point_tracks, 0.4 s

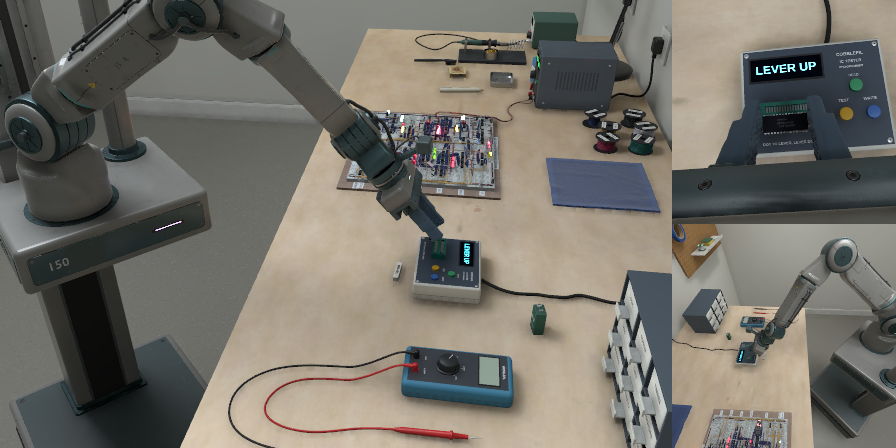R 177 5 1240, 65 69 32, -18 55 -82, 35. Camera 771, -2 -84 -54
0: (392.6, 177.8, 1.202)
1: (435.4, 217.2, 1.263)
2: (433.5, 234.3, 1.218)

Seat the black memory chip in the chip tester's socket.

0: (399.1, 187.0, 1.208)
1: (441.3, 226.6, 1.266)
2: (439.9, 242.1, 1.226)
